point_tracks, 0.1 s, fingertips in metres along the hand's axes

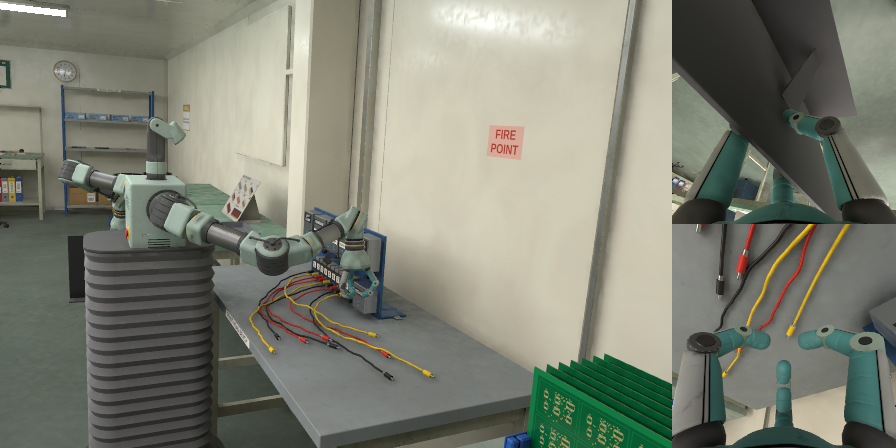R 62 226 1722, 3 100 9, 70 -9 71, 35, tips 0 -25 133, 22 13 132, -22 13 132. L -969 99 2509, -17 90 39, 40 43 -81, 0, tips 0 7 146, 5 -6 146, -4 -6 145. Base. Camera 650, 6 -98 -18
0: (354.1, 257.7, 1.711)
1: (349.2, 297.7, 1.703)
2: (361.1, 294.5, 1.741)
3 thumb: (0.000, -0.025, 0.133)
4 index: (0.022, 0.013, 0.132)
5 middle: (-0.022, 0.013, 0.132)
10: (120.3, 220.9, 2.462)
11: (120.1, 246.0, 2.501)
12: (119.7, 244.0, 2.517)
13 thumb: (0.000, 0.007, 0.146)
14 index: (0.005, -0.006, 0.146)
15 middle: (-0.004, -0.006, 0.145)
base: (0.000, 0.000, 0.000)

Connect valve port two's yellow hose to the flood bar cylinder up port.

0: (356.2, 262.2, 1.715)
1: (351.3, 302.1, 1.708)
2: (362.9, 298.6, 1.748)
3 thumb: (0.000, -0.025, 0.132)
10: (120.2, 220.2, 2.460)
11: (120.5, 248.3, 2.476)
12: (119.1, 240.3, 2.539)
13 thumb: (0.000, -0.031, 0.114)
14 index: (-0.035, 0.020, 0.097)
15 middle: (0.034, 0.020, 0.099)
